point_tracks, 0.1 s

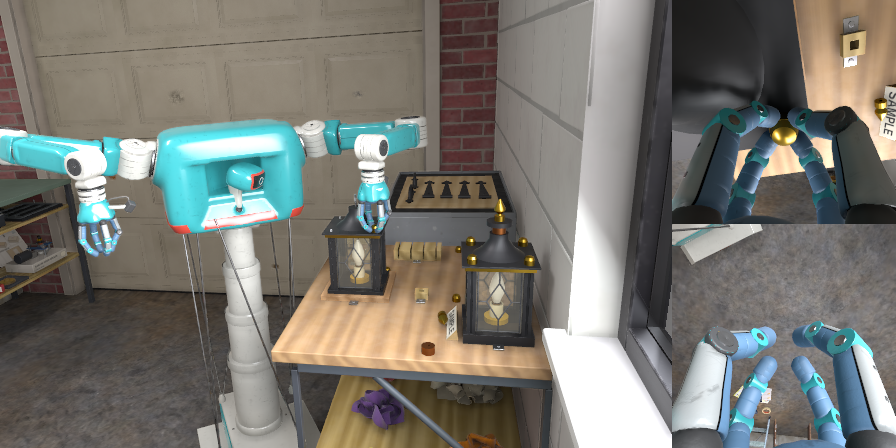R -574 63 1316, 6 95 30, -72 25 -65, 22, tips 0 -18 123, 18 0 124, 0 18 124, -17 0 123. L 104 8 1425, 6 95 30, 93 -17 33, 15, tips 0 14 123, 14 0 123, 0 -15 123, -15 0 123. Base. Camera 645, -6 -95 -30
0: (92.6, 201.5, 1.280)
1: (110.7, 246.0, 1.330)
2: (93.5, 250.9, 1.302)
3: (0.000, -0.018, 0.123)
4: (0.018, 0.000, 0.124)
5: (0.000, 0.018, 0.124)
6: (-0.017, 0.000, 0.123)
10: (372.1, 182.2, 1.389)
11: (380.0, 224.9, 1.431)
12: (368.1, 227.1, 1.420)
13: (0.000, 0.014, 0.123)
14: (0.014, 0.000, 0.123)
15: (0.000, -0.015, 0.123)
16: (-0.015, 0.000, 0.123)
base: (0.000, 0.000, 0.000)

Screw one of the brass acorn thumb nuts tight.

0: (92.5, 201.2, 1.280)
1: (110.6, 245.8, 1.329)
2: (93.4, 250.6, 1.302)
6: (-0.018, 0.000, 0.123)
10: (371.9, 181.8, 1.389)
11: (377.6, 225.5, 1.424)
12: (370.1, 225.7, 1.426)
13: (0.000, -0.007, 0.110)
14: (-0.015, 0.000, 0.102)
15: (0.000, 0.013, 0.103)
16: (0.013, 0.000, 0.103)
